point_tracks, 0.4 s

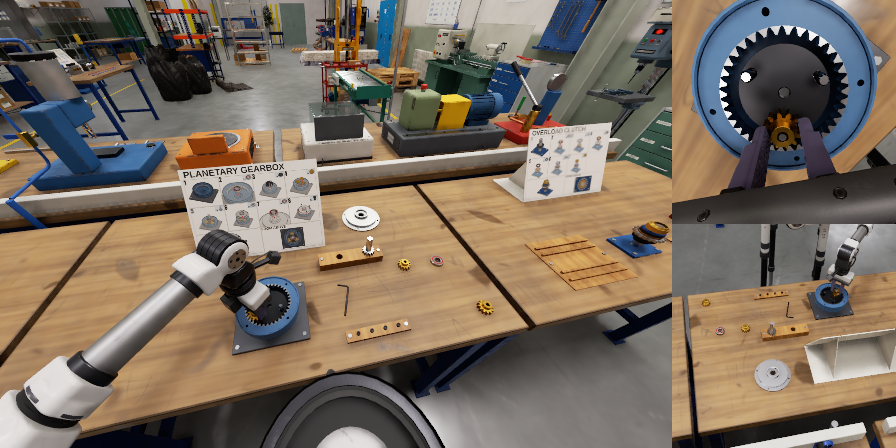R -198 211 550, 0 73 69, 85 36 -39, 30. Base. Camera 605, 0 -73 -68
0: (239.9, 282.4, 0.467)
1: (247.3, 303.9, 0.559)
2: (261.7, 314.3, 0.540)
base: (0.000, 0.000, 0.000)

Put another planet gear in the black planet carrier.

0: (238.8, 278.8, 0.458)
1: (246.5, 301.3, 0.550)
2: (261.1, 311.8, 0.531)
